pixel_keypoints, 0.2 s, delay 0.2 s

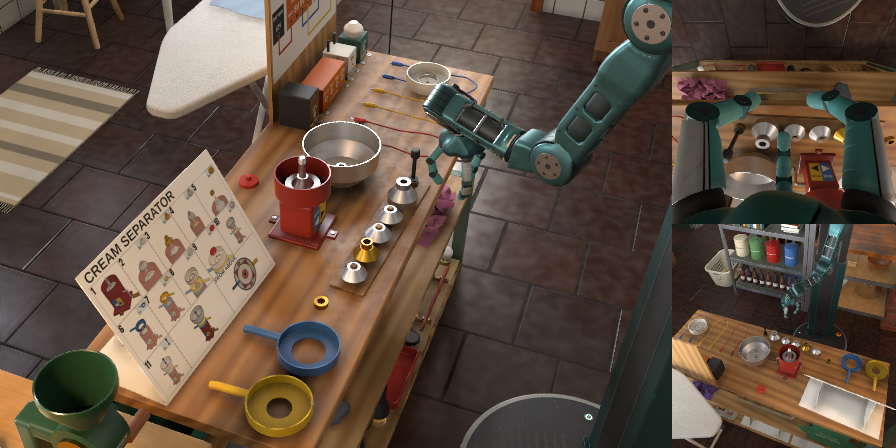R 264 -91 1880, -1 76 65, -78 40 -48, 62, tips 0 -40 152, 34 20 152, -34 20 152. Base. Camera 1290, 1 -76 -65

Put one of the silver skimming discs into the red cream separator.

R624370500632425501603449499t500500500i501501500m499501500 B568500494
